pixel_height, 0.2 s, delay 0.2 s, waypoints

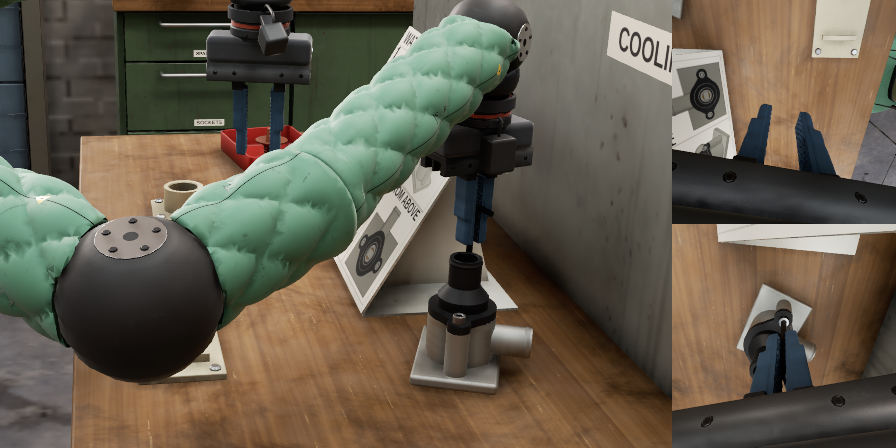R 159 408 1109, 0 100 0, 88 0 48, 6. L -74 341 1186, 0 100 0, -100 0 1, 26. Base. Camera 543, 1 34 94, 100 -4 0

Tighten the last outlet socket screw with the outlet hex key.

R471223143500491500494 L258142202500500500500 B500500501
